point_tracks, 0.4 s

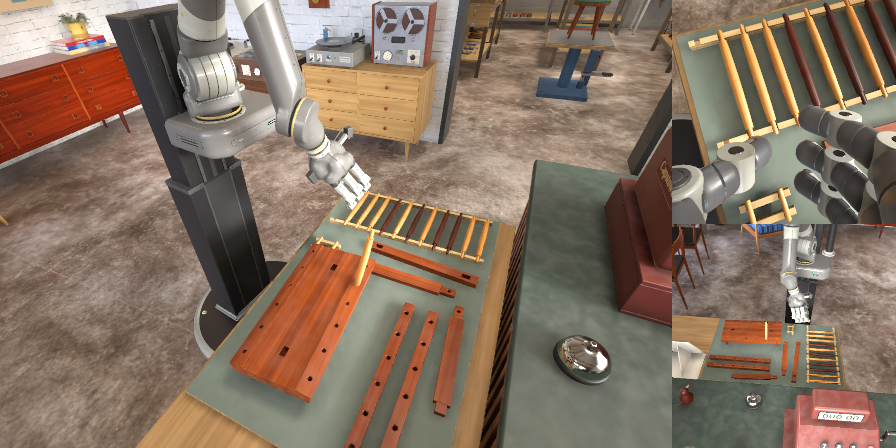R 35 -89 939, 42 48 77, 67 41 -62, 19, tips 0 -22 176, 30 20 178, 0 20 178, -30 21 178. Base. Camera 1500, -5 -77 -64
0: (328.8, 163.0, 0.847)
1: (343.0, 187.8, 0.951)
2: (352.9, 192.9, 0.927)
3: (0.000, -0.022, 0.176)
4: (0.030, 0.020, 0.178)
5: (0.000, 0.020, 0.178)
6: (-0.030, 0.021, 0.178)
base: (0.000, 0.000, 0.000)

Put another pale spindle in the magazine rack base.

0: (345.9, 157.2, 0.908)
1: (349.9, 187.0, 1.008)
2: (360.9, 190.9, 0.987)
3: (0.000, -0.023, 0.175)
4: (0.030, 0.019, 0.177)
6: (-0.030, 0.020, 0.177)
